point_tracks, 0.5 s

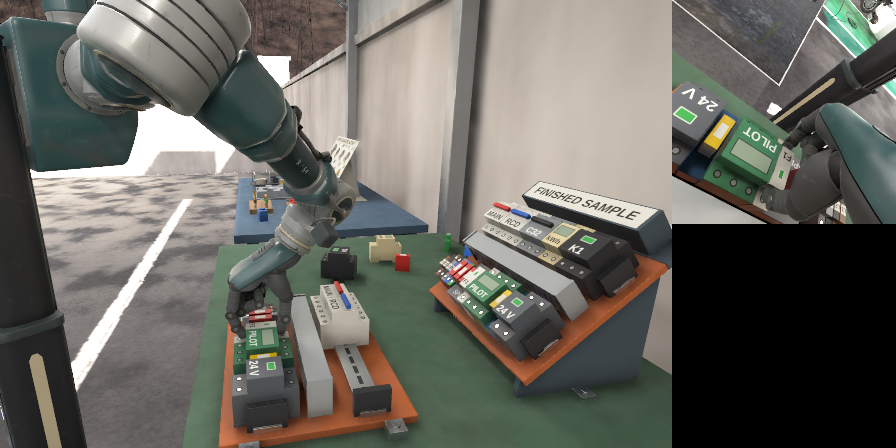R -116 157 615, 0 96 27, -98 6 -21, 27, tips 14 16 124, 15 71 124, 7 45 63, -10 43 56, -22 42 51. Base. Camera 390, 0 -96 -27
0: (253.7, 252.4, 0.583)
1: (273.4, 326.0, 0.620)
2: (241.9, 329.4, 0.611)
3: (0.014, 0.016, 0.124)
4: (0.015, 0.071, 0.124)
5: (0.007, 0.045, 0.063)
6: (-0.010, 0.043, 0.056)
7: (-0.022, 0.042, 0.051)
base: (0.000, 0.000, 0.000)

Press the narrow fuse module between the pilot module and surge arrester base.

0: (255.8, 253.5, 0.581)
1: (269.9, 327.6, 0.618)
2: (249.0, 329.8, 0.611)
3: (0.016, 0.035, 0.121)
4: (0.017, 0.055, 0.121)
6: (-0.011, 0.042, 0.056)
